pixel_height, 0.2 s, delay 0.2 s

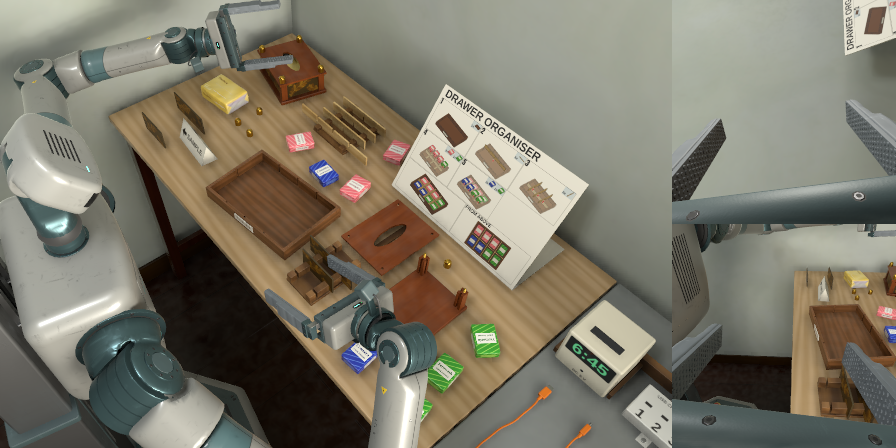R -55 909 607, -63 34 70, 77 14 62, 128. L -125 839 1254, 98 -17 -5, 16 98 -12, 128. Base. Camera 1205, 0 78 63, 100 0 0

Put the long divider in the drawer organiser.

R302279295 L283026352441485502500
